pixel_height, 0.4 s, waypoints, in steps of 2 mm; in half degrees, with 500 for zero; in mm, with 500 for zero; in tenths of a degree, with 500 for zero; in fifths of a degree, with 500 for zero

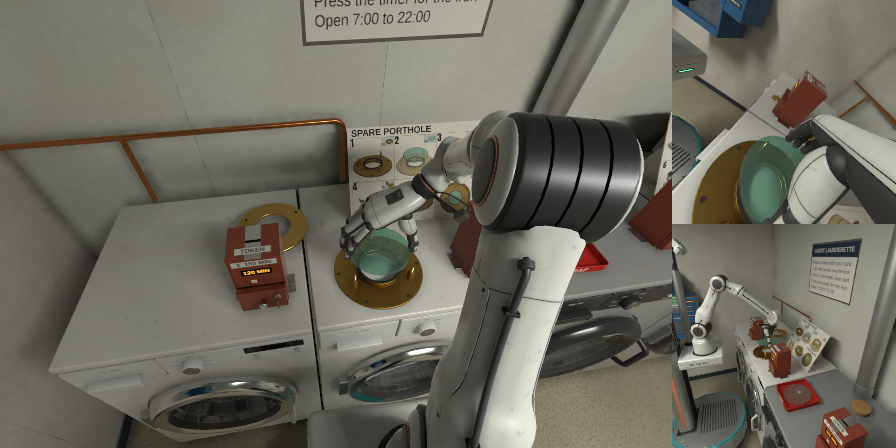R 116 636 524, -3 100 0, -99 -3 -11, 136, tips 21 -18 173, 31 154 174, 6 154 175, -17 150 172, -39 146 146. Base. Head -6 46. Camera 1587, 0 72 70, 100 0 0

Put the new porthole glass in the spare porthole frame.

R379254462500500500500t498516503i499484505m500489502r500500500l500501500 B500500500
